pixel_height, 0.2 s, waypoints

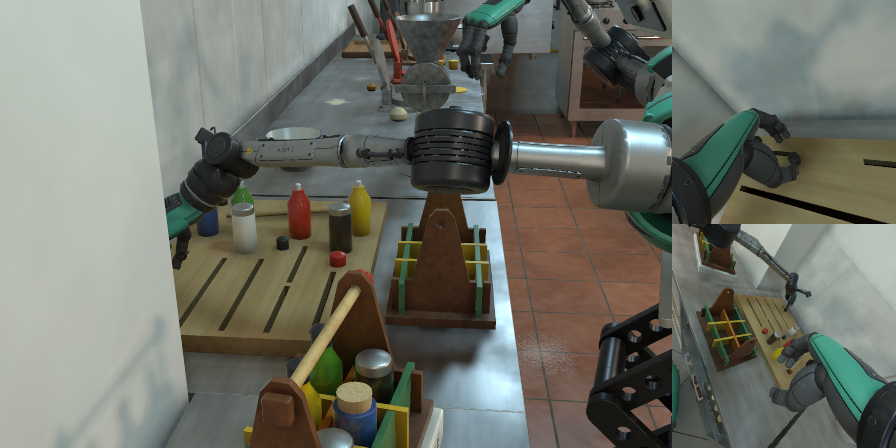R 257 238 1317, -7 100 -3, -88 -7 -47, 40, tips 15 19 124, 24 74 125, 6 75 125, -10 40 67, -21 39 60. L -290 467 1050, -17 95 25, 93 7 37, 43, tips 15 -18 124, 24 -75 125, 7 -76 125, -10 -40 66, -22 -39 59. Base. Camera 549, -1 36 93, 100 3 0

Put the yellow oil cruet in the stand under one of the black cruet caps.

R487070311500500500501t500500500i500500500m500500500r500500499l500500500 L156271067500500500499t500499500i500501500m500501500r500500500l500500500
